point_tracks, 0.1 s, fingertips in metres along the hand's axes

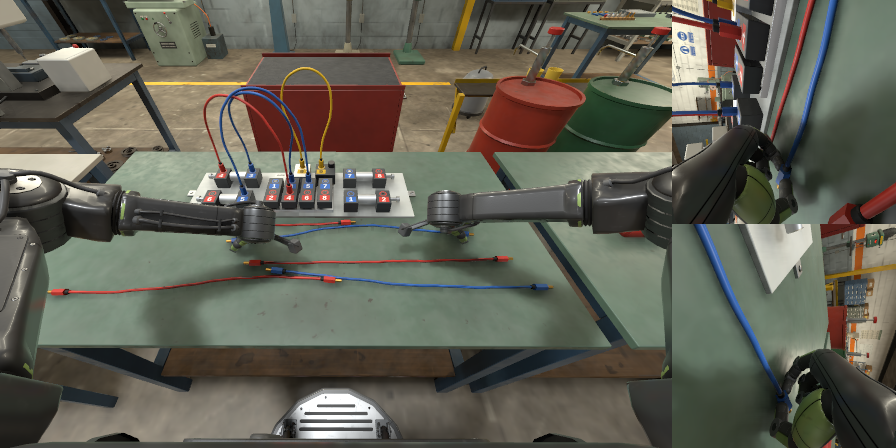R 343 29 665, 63 63 46, 15 -68 72, 2, tips 18 34 107, 21 58 107, 7 44 67, -9 40 60, -21 39 54. L -266 47 652, -64 57 51, 3 69 -73, 2, tips 18 -34 106, 18 -59 107, 7 -43 66, -9 -40 59, -21 -40 54. Base. Head 0 49. Camera 523, 0 -66 -75
0: (444.0, 204.1, 0.610)
1: (464.0, 236.8, 0.657)
2: (462.2, 231.0, 0.673)
3 thumb: (0.018, 0.034, 0.107)
4 index: (0.021, 0.058, 0.107)
5 middle: (0.007, 0.044, 0.067)
6 ring: (-0.009, 0.040, 0.060)
7 little: (-0.021, 0.039, 0.054)
10: (255.5, 214.1, 0.591)
11: (232.4, 244.3, 0.644)
12: (234.6, 238.0, 0.660)
13 thumb: (0.018, -0.034, 0.106)
14 index: (0.018, -0.059, 0.107)
15 middle: (0.007, -0.043, 0.066)
16 ring: (-0.009, -0.040, 0.059)
17 little: (-0.021, -0.040, 0.054)
base: (0.000, 0.000, 0.000)
head: (0.001, 0.850)

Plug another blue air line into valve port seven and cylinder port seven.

0: (443.2, 205.6, 0.613)
1: (463.3, 238.0, 0.660)
2: (461.7, 232.7, 0.675)
3 thumb: (0.020, 0.049, 0.097)
4 index: (0.021, 0.044, 0.099)
5 middle: (0.007, 0.044, 0.065)
6 ring: (-0.010, 0.041, 0.058)
7 little: (-0.020, 0.039, 0.053)
10: (255.5, 214.7, 0.592)
11: (232.5, 244.5, 0.646)
12: (234.5, 238.9, 0.660)
13 thumb: (0.020, -0.050, 0.097)
14 index: (0.021, -0.045, 0.099)
15 middle: (0.007, -0.043, 0.064)
16 ring: (-0.010, -0.041, 0.057)
17 little: (-0.021, -0.041, 0.052)
